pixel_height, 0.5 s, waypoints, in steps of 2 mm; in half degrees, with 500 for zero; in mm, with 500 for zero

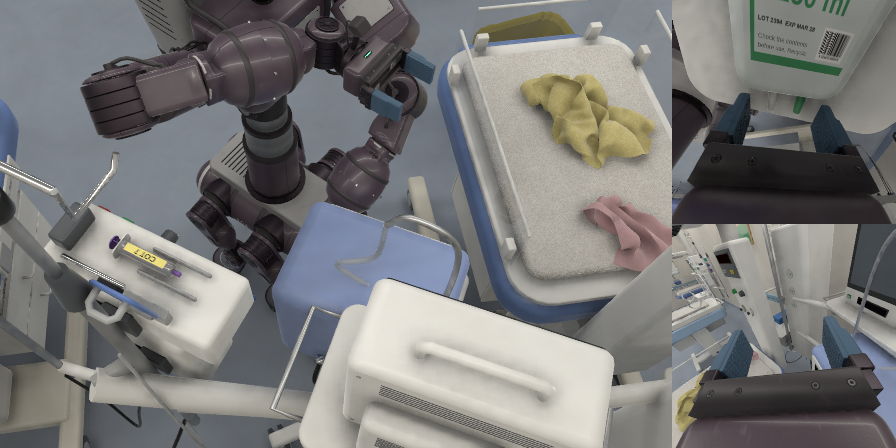R 130 777 670, 81 0 -59, -59 0 -81, 87. L -12 1481 711, -1 100 0, -25 0 -97, 76. Camera 1507, 1 88 48, 100 -1 0

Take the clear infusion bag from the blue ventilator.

R410090365 L324258004
